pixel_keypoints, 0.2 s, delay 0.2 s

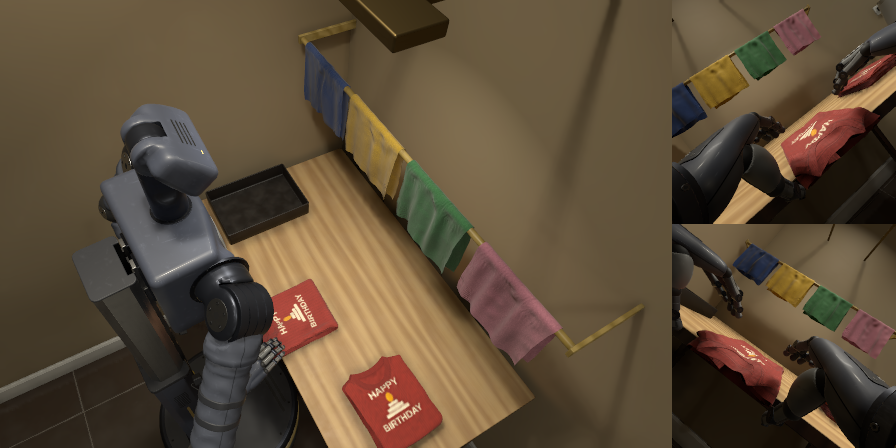R -198 385 1454, 49 -11 86, 43 -83 -35, 93, tips 15 -7 124, 21 101 125, 4 101 125, -12 101 122, -28 99 105. L -274 252 1532, 67 36 65, -73 48 48, 87, tips 15 4 124, 21 -98 125, 4 -97 126, -13 -98 122, -27 -98 106. Base. Camera 2248, 4 -59 -81

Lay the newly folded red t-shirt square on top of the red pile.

R405716501425713500438674502t500501500i500499500m500500500r500500500l500501500 L375612509400635508420611501t500501500i500499500m500499500r500498500l500499499 B500500500
